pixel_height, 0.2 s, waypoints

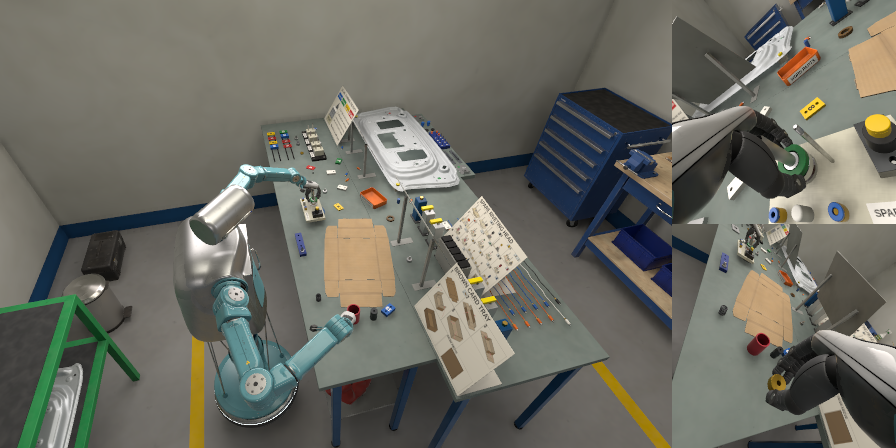R 35 1218 711, -1 100 0, 41 0 91, 19, tips 15 28 125, 24 62 126, 6 62 125. L -129 1385 1678, 3 100 -3, -80 1 -60, 41, tips 15 -17 124, 24 -73 126, 6 -72 126. Base. Camera 1466, 0 69 73, 100 0 0

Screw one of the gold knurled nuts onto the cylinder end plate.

R344332248500500500485t501506499i499497499m500499500 L312197082500500500504t500502500i500498500m500497500 B500500500
